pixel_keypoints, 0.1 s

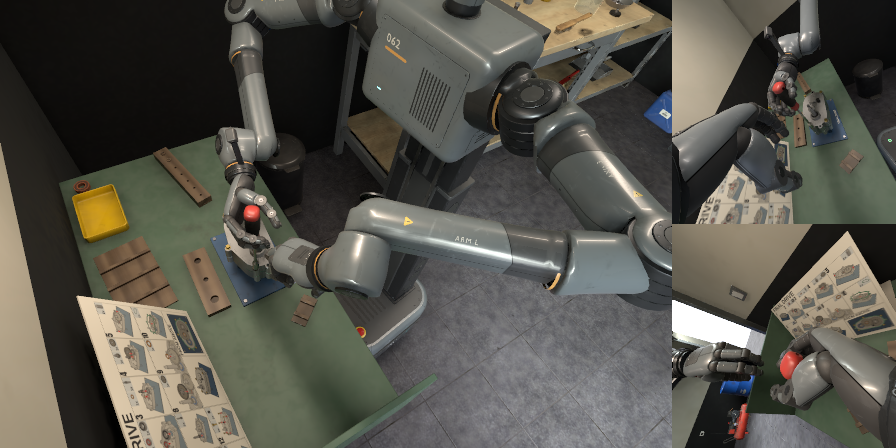R -132 14 778, 78 55 -29, -61 78 -16, 25, tips 17 26 123, 25 68 124, 6 68 125, -14 68 121. L -64 96 711, -11 56 82, 78 56 -28, 58, tips 16 -9 124, 27 -84 125, 6 -84 125, -13 -40 67. Base. Camera 1807, 10 -57 -82

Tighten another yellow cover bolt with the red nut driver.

R381465491438489507425522503t500500500i500500500m500500500r500500500 L466526500481600499446559501t500500500i501500500m500500500r500500500 B500500500
